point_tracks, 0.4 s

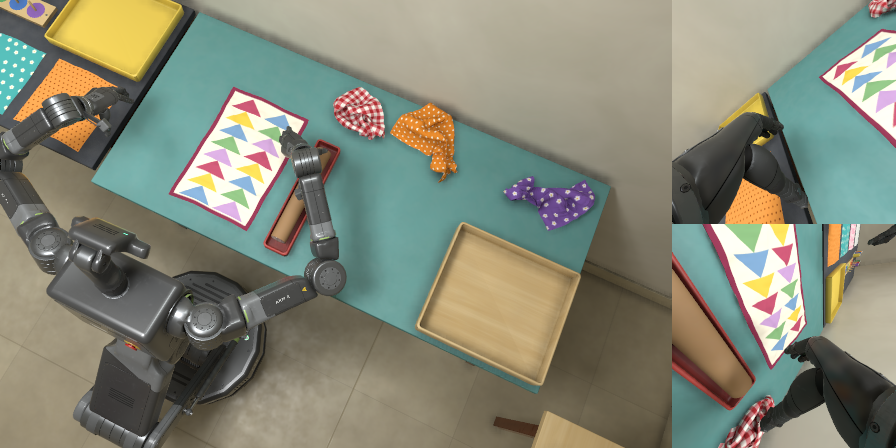R -88 -232 1624, 43 -29 86, -89 -30 35, 96, tips 15 -12 123, 21 106 124, 4 106 125, -13 107 122, -28 104 102. L -629 -312 1576, -1 28 96, -43 87 -26, 96, tips 15 12 123, 21 -106 124, 4 -106 125, -13 -107 122, -28 -104 102. Base. Camera 1626, 1 -28 -96
0: (284.8, 152.0, 1.521)
1: (322.5, 149.9, 1.604)
2: (288.6, 140.2, 1.644)
3: (0.015, -0.012, 0.123)
4: (0.021, 0.106, 0.124)
5: (0.004, 0.106, 0.125)
6: (-0.013, 0.107, 0.122)
7: (-0.028, 0.104, 0.102)
10: (100.4, 93.8, 1.461)
11: (106.5, 131.5, 1.561)
12: (127.8, 98.7, 1.591)
13: (0.015, 0.012, 0.123)
14: (0.021, -0.106, 0.124)
15: (0.004, -0.106, 0.125)
16: (-0.013, -0.107, 0.122)
17: (-0.028, -0.104, 0.102)
base: (0.000, 0.000, 0.000)

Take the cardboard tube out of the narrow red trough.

0: (291.7, 158.8, 1.489)
1: (320.2, 173.6, 1.595)
2: (285.1, 159.3, 1.619)
10: (100.4, 93.8, 1.460)
11: (106.4, 131.4, 1.561)
12: (127.7, 98.7, 1.590)
